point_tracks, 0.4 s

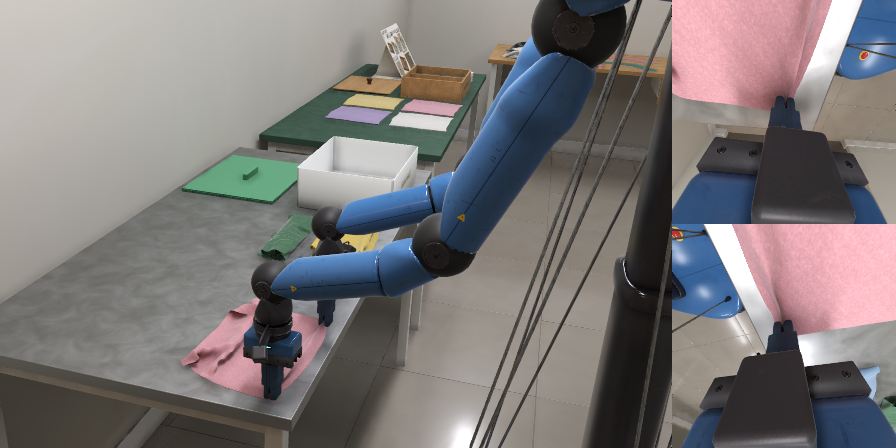R -22 207 1584, -4 92 38, -94 -17 31, 2. L -117 306 1335, -4 92 38, 94 17 -31, 2. Base. Camera 1612, 4 -92 -38
0: (326.8, 268.2, 1.538)
1: (329.6, 318.7, 1.581)
2: (320.1, 316.6, 1.588)
10: (271.9, 332.8, 1.289)
11: (277.1, 390.7, 1.332)
12: (266.1, 387.8, 1.339)
base: (0.000, 0.000, 0.000)

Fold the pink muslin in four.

0: (328.3, 259.3, 1.529)
1: (329.9, 310.1, 1.573)
2: (319.1, 307.5, 1.580)
10: (273.6, 321.3, 1.282)
11: (277.6, 379.6, 1.325)
12: (265.0, 376.1, 1.333)
